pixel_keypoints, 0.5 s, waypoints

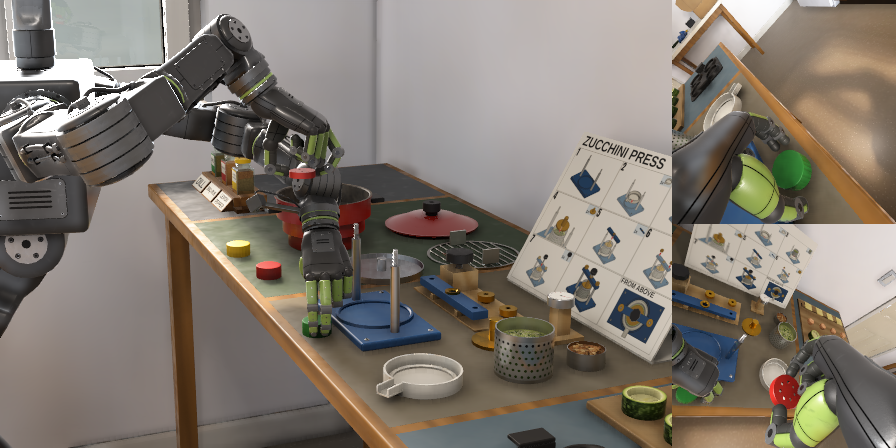R -47 -64 1508, 2 96 27, 100 0 -6, 20, tips 16 22 107, 17 71 108, 7 44 64, -10 42 57, -22 42 52. L -31 148 1667, 1 96 27, -13 -27 95, 65, tips 15 -7 124, 24 -87 126, 6 -87 125, -10 -41 66, -22 -39 59. Base. Camera 611, -1 -96 -27

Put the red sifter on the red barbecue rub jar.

R464308500457432500475432500t500504499i500496499m500500501r500499500l500500500 L479535501477632496482654506t500490500i500511500m500512500r500500500l500500500 B500500500
